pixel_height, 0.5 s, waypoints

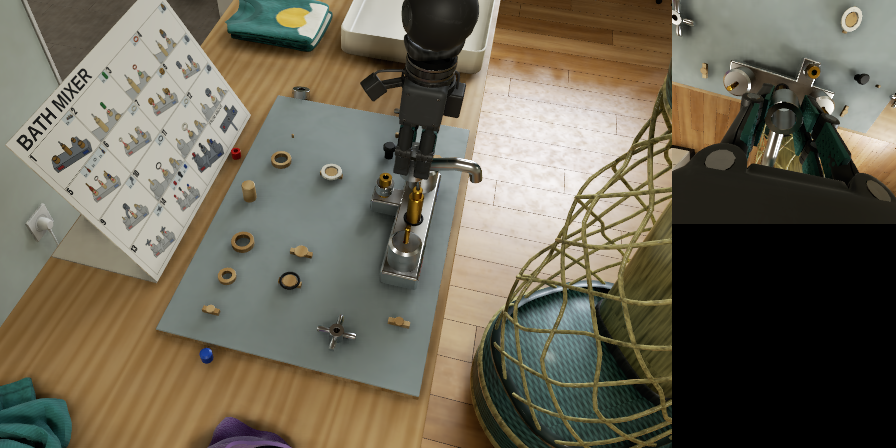R 119 607 623, -1 100 1, 26 0 97, 35. Camera 797, 0 78 63, 100 0 0

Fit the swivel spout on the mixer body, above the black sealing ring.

R421159183499500498490
